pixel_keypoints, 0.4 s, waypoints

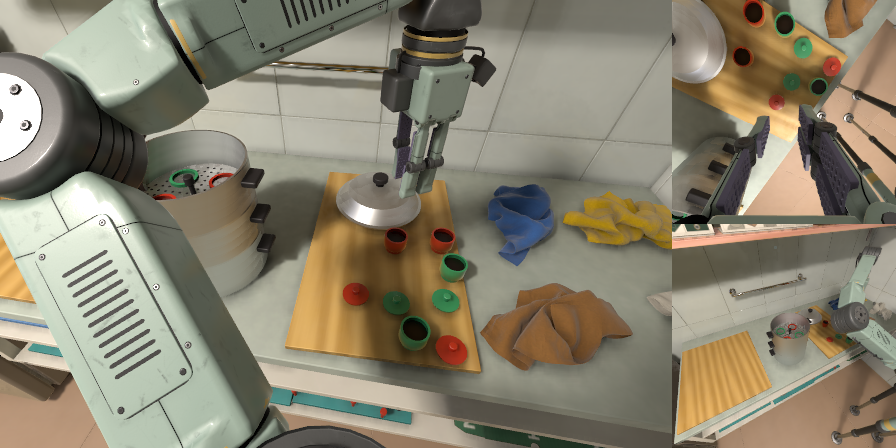R 99 -68 436, 0 72 69, 36 64 -68, 32. Base. Camera 559, 0 -72 -69

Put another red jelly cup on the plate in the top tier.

R588288500562408499581439499 B494483504
